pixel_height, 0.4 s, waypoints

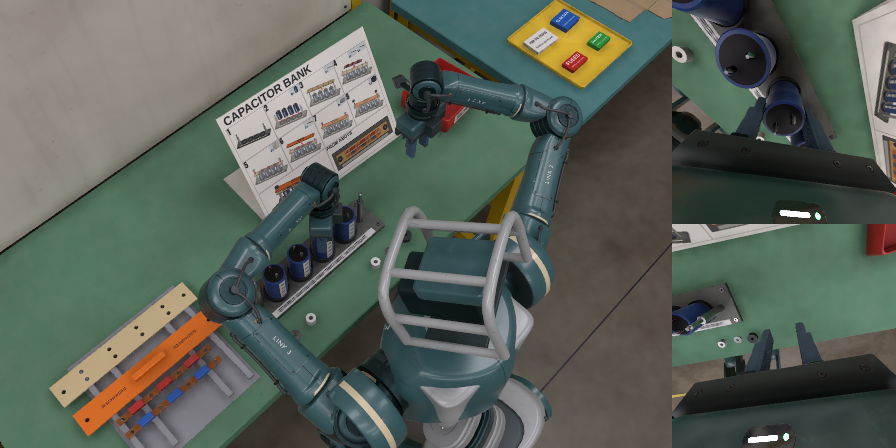R 163 1223 950, 1 100 -1, 70 0 71, 33. L -50 1316 773, -1 100 -1, 0 1 100, 49. Base. Camera 1394, -1 85 52, 100 1 0

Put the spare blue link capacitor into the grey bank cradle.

R416145171500500500500 L321236076500500500490 B500500500
